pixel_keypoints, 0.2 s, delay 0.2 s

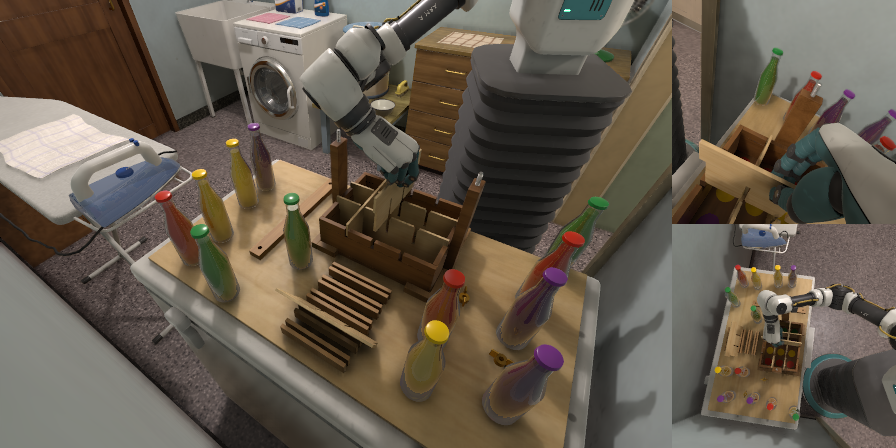R 121 -91 632, 20 54 81, 83 35 -44, 0, tips 16 40 124, 24 54 125, 7 53 126, -10 43 56, -22 42 51. Base. Camera 1425, -3 -71 -70

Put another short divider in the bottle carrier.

R557368515557434513566438514t506541475i495479489m497477486r500499500l501499501 B500500500
